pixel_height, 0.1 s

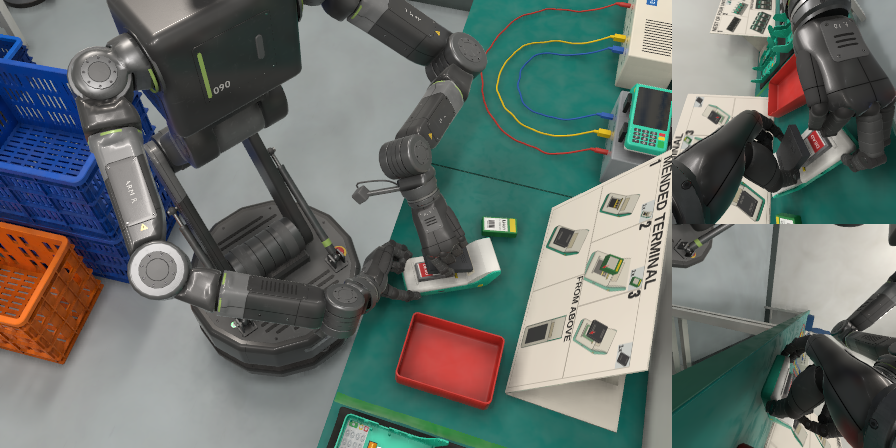R 96 1118 597, 80 58 15, -18 -1 98, 71, tips 14 4 124, 23 90 125, 6 90 125, -10 42 56, -22 42 51. L 163 1067 608, 39 92 5, -16 2 99, 31, tips 15 -15 124, 15 -78 125, 6 -45 63, -10 -43 56, -22 -42 51. Base. Camera 1140, -3 84 54, 100 4 0

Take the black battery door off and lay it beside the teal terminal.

R408275020500500500485t503531497i499485500m500486498r500500500l501500500 L445255077500500500485t502471493i503528494m500500500r500501500l500500500 B500500500
